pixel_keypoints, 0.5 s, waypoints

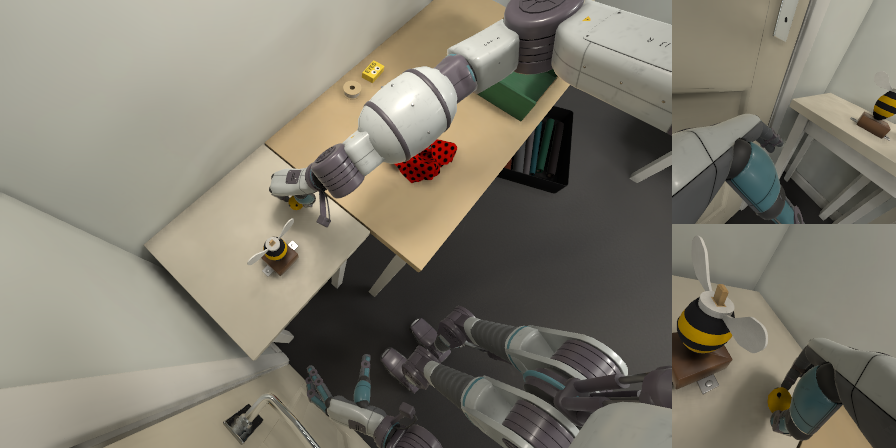R -109 -65 840, 1 24 97, -96 -28 8, 21, tips 21 28 153, 23 85 155, 8 54 93. L 8 364 793, -16 -47 87, 97 -21 7, 119, tips 21 14 152, 30 -130 154, 6 -130 154. Base. Camera 1611, 2 -36 -93

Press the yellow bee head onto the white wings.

R448433440459459452450458447t502520496i502482495m500500493 L512782500i500500500m500500500 B500500500
